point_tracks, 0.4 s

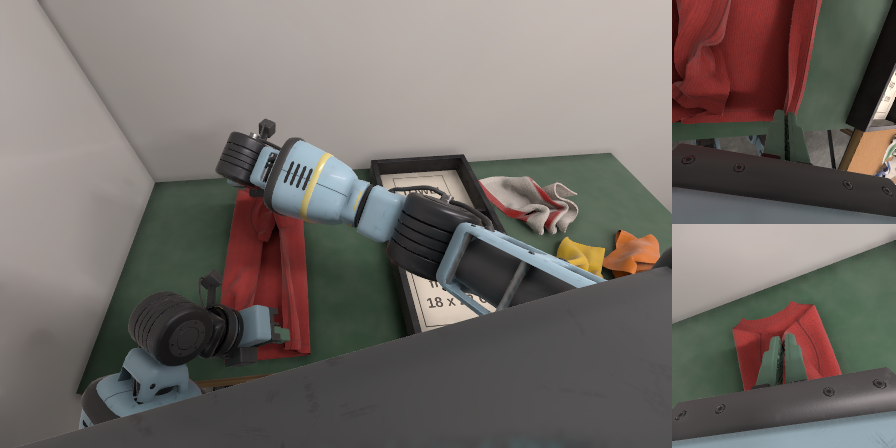R -151 -93 700, -2 4 100, 100 3 2, 5. L -96 194 535, 48 35 81, 86 -38 -35, 2. Base. Head -15 52. Camera 1398, 0 -61 -79
0: (256.0, 171.3, 0.580)
1: (263.1, 182.0, 0.700)
2: (274.2, 182.3, 0.700)
10: (226.9, 330.4, 0.438)
11: (284.6, 333.4, 0.531)
12: (274.5, 336.6, 0.539)
base: (0.000, 0.000, 0.000)
head: (-0.263, 0.909)

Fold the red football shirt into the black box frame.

0: (246.3, 187.1, 0.601)
1: (252.5, 192.5, 0.720)
2: (264.2, 192.1, 0.722)
10: (215.9, 335.4, 0.451)
11: (278.5, 335.7, 0.539)
12: (269.1, 339.2, 0.548)
